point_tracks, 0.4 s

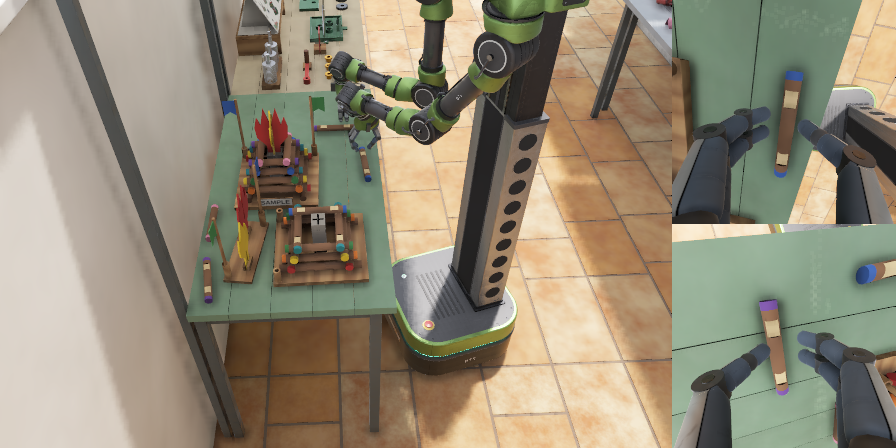R 31 -423 2281, 4 83 55, -3 55 -83, 30, tips 0 -24 145, 12 23 146, -12 23 147. L 99 -286 2140, -7 65 76, 99 -5 13, 30, tips 0 24 145, 12 -23 147, -12 -23 147. Base. Camera 2203, -4 -71 -71
0: (341.8, 84.9, 2.215)
1: (343.1, 112.0, 2.302)
2: (342.8, 117.1, 2.261)
3: (0.000, -0.024, 0.145)
4: (0.012, 0.023, 0.146)
5: (-0.012, 0.023, 0.147)
10: (365.8, 119.2, 2.049)
11: (368.9, 144.6, 2.143)
12: (355.4, 145.0, 2.137)
13: (0.000, 0.024, 0.145)
14: (0.012, -0.023, 0.147)
15: (-0.012, -0.023, 0.147)
base: (0.000, 0.000, 0.000)

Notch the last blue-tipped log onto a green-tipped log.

0: (341.8, 88.0, 2.234)
1: (342.8, 114.7, 2.321)
2: (342.8, 119.8, 2.280)
4: (0.012, 0.022, 0.146)
10: (366.6, 123.6, 2.066)
11: (369.6, 148.5, 2.161)
12: (356.2, 148.7, 2.155)
14: (0.012, -0.022, 0.146)
